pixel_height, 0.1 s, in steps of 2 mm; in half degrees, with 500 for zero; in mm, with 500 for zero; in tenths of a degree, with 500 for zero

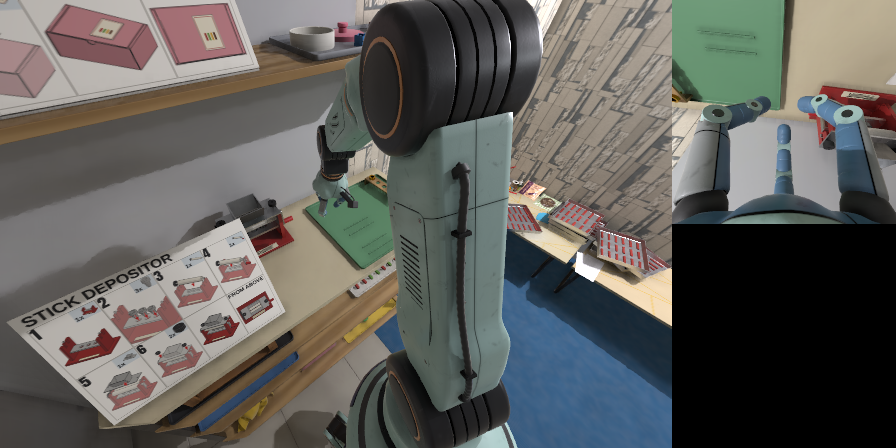R -25 504 559, -10 96 27, -98 -5 -19, 36, tips 0 -26 147, 23 13 146, -22 13 147. Base. Camera 1542, 0 73 69, 100 0 0

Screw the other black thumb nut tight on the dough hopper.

done
